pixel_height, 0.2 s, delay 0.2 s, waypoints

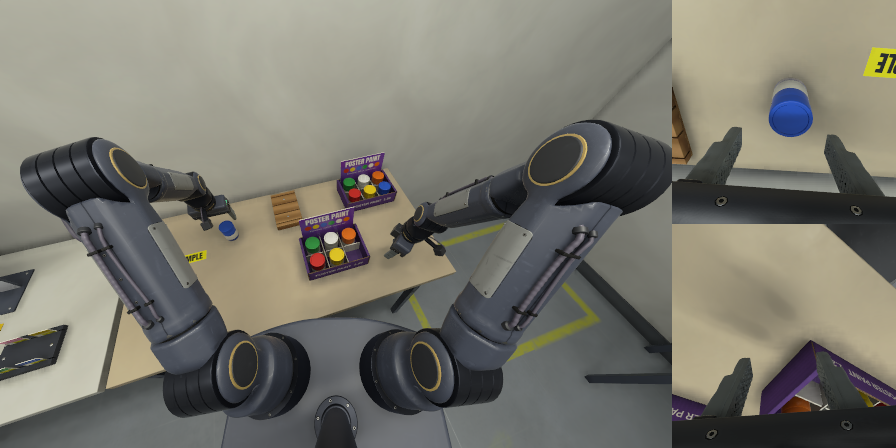R 191 669 366, -23 96 14, -54 0 -84, 59. L -413 654 476, -7 97 23, -96 0 -29, 76. Base. Head -1 55. Camera 788, 0 82 57, 100 0 0

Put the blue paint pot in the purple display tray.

R407247118500500500500 L219218129502499501500 B500500500 E499500
